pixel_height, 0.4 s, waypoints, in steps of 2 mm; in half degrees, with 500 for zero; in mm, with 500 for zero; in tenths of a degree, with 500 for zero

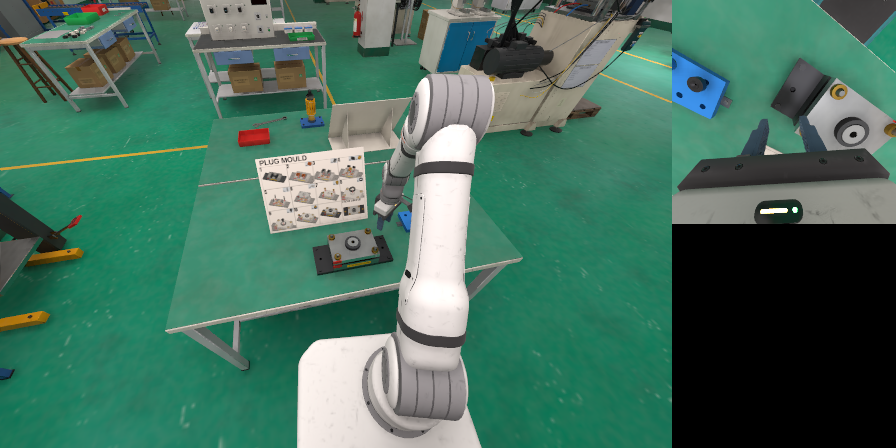R 176 677 580, 0 100 0, -65 0 -76, 44. Base. Camera 1601, 0 76 65, 100 0 0

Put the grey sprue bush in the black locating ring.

R415214442500500499500 B500500500
